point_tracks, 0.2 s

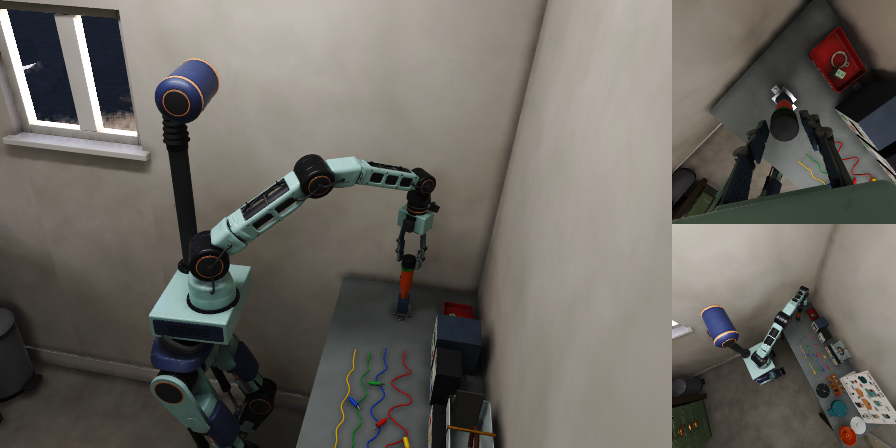R 239 113 1676, -5 85 52, 79 35 -50, 56. Base. Camera 1186, 4 -85 -52
0: (413.3, 226.4, 1.614)
1: (398.5, 253.2, 1.696)
2: (418.8, 262.3, 1.657)
base: (0.000, 0.000, 0.000)

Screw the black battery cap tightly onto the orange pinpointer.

0: (413.4, 226.4, 1.614)
1: (396.8, 256.0, 1.682)
2: (420.3, 259.5, 1.671)
